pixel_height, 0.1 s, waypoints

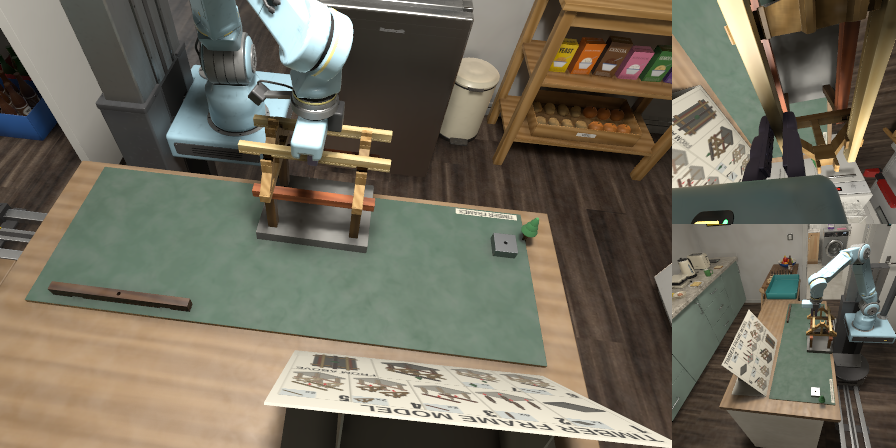R -14 497 515, 0 100 0, 14 0 99, 11. Camera 727, 3 80 60, 100 -4 0

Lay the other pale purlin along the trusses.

R314153225500499500489
